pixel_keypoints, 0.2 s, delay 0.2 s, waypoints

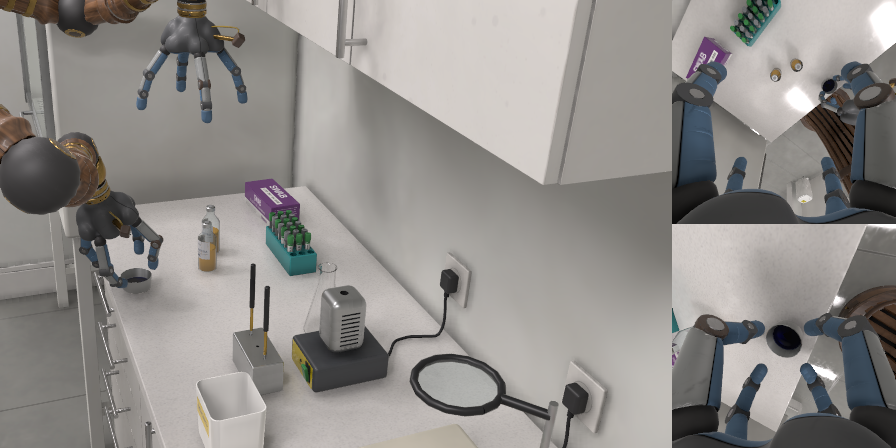R -437 85 1705, 21 78 59, -97 8 24, 82, tips 0 -50 179, 52 0 179, 0 51 179, -52 0 178. L -308 -269 1736, -6 90 43, 40 42 -82, 195, tips 0 110 179, 110 0 179, 0 -110 179, -110 0 179. Camera 904, 6 -90 -43

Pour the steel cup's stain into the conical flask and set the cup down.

R279508511319571511280575510t500504499i494500499m500494499r506500499 L357230500370336500346292500
